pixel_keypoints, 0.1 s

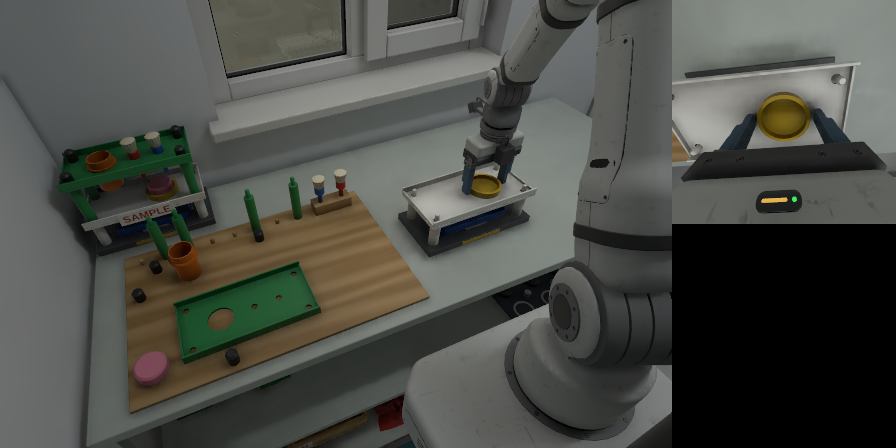R 332 -92 906, 6 73 68, 93 -29 24, 84. Base. Camera 674, -5 -72 -69

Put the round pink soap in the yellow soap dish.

R658360489627441490665422490 B500500500
